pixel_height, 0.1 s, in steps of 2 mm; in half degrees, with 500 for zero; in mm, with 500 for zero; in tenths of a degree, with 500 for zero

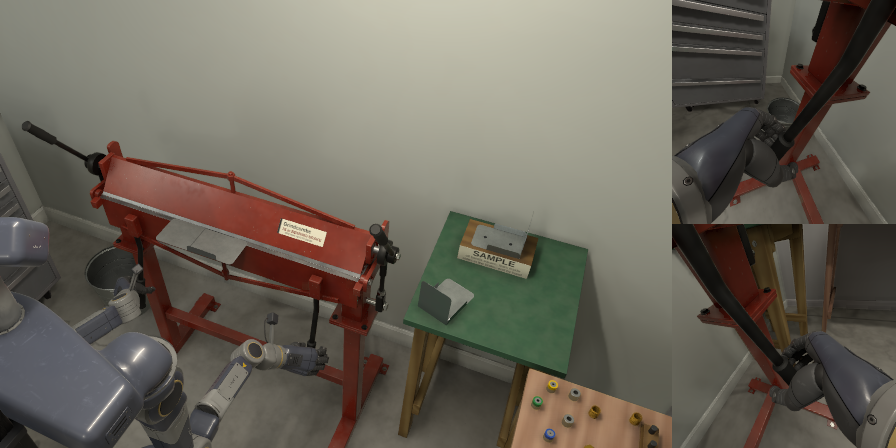R -64 1405 957, 21 69 69, 95 3 -32, 40, tips 15 19 124, 21 74 125, 4 74 125, -13 75 121, -28 77 109. L -588 1405 1185, 36 69 63, 88 -3 -47, 40, tips 15 -19 124, 21 -74 126, 4 -74 125, -12 -75 122, -28 -77 109. Base. Camera 1945, 0 69 72, 100 0 0

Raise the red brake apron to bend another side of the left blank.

R311347270500500500499t500500500i500500500m500500500l500500500 L144285270500500500501t500500500i499500500m500499500l500501500 B500500500
